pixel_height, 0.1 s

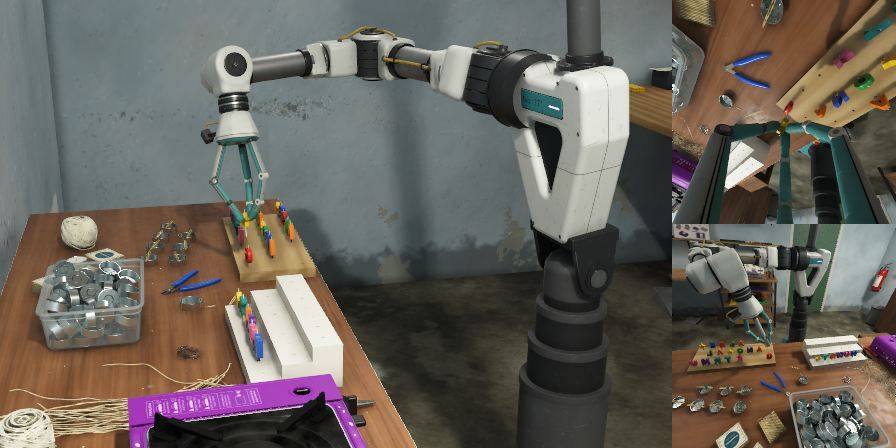R -173 523 1628, 12 94 -32, 91 2 42, 5, tips 0 -12 199, 5 5 198, -5 5 197. Base. Camera 647, 0 31 95, 100 0 0

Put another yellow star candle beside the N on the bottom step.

R247222128500459500495t500511496i491493496m508492497 B500500500
